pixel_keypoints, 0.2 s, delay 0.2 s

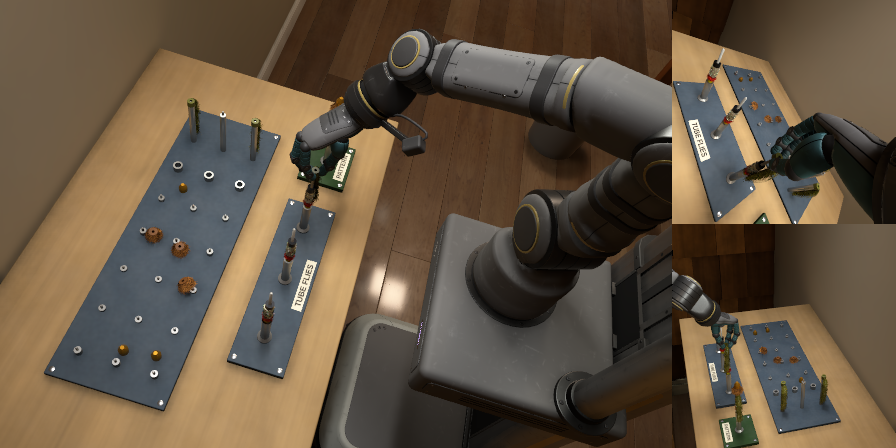R -29 -77 804, -16 53 84, -97 7 -23, 3, tips 13 30 104, 20 46 105, 5 47 105. Base. Camera 802, 16 -52 -84

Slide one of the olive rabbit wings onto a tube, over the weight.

R490342514484426512471427513t501506498i498496498m500496498 B500500500
